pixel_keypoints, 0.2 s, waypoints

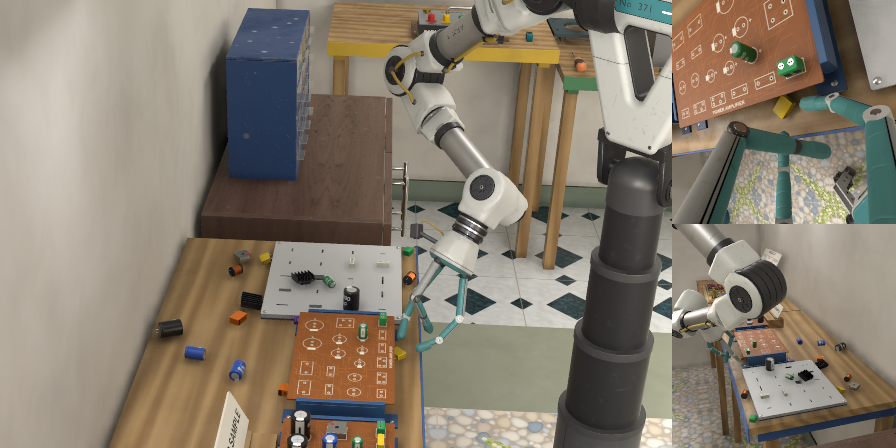R 124 199 1851, -50 86 2, 61 34 72, 53, tips 0 45 164, 23 13 199, -24 13 199. Base. Camera 1033, 2 -89 -45

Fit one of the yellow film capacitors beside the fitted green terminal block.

R600585499555665500578680498t500500500i500500500m501500499 B500500500
